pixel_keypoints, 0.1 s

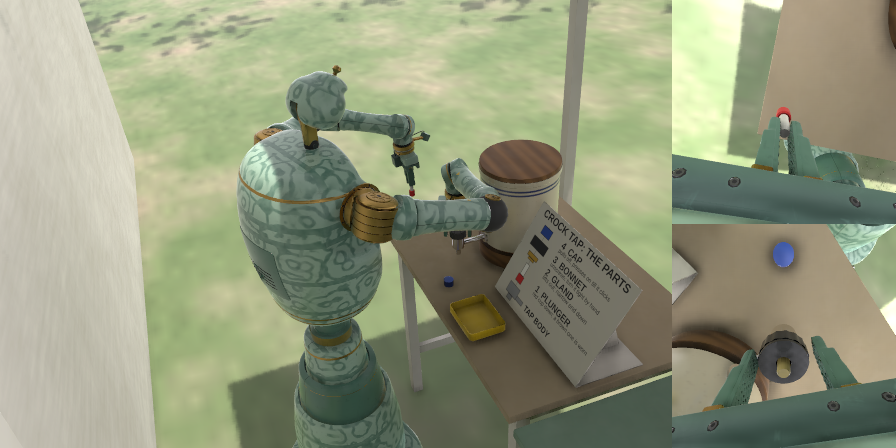R 373 25 2033, 12 82 56, -97 -2 24, 61. L 249 -144 2218, 22 79 58, 28 51 -81, 11. Base. Camera 1341, -13 -81 -56

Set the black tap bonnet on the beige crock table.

R619462500630509503609511497 L567389500574437502572432498 B500500500
